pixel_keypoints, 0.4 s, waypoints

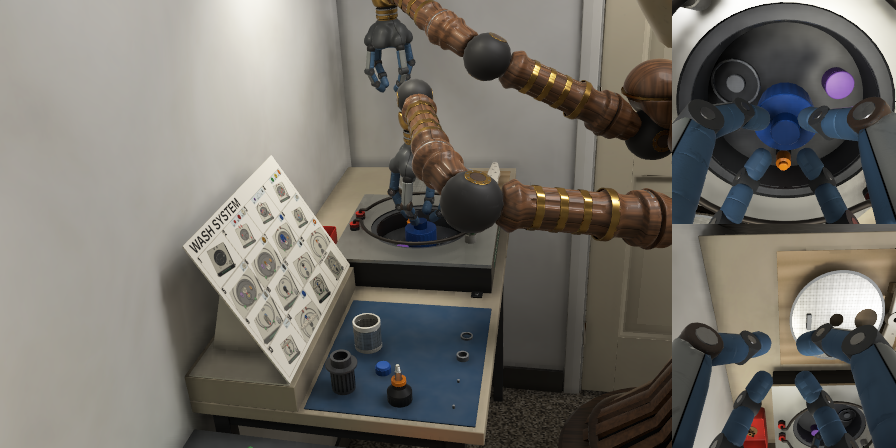R 156 -396 2004, 10 90 42, 48 33 -81, 41, tips 0 -31 179, 30 0 179, 0 30 179, -30 0 179. L 201 -26 1690, 10 90 43, -50 42 -76, 45, tips 0 32 178, 32 0 179, 0 -32 179, -32 0 179. Camera 1679, -10 -90 -43

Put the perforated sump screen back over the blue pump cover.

R561260498559319502568329493t500494500i507500500m500507500r493500500 L579397493577475495587461492t500500500i500500500m500500500r500500500
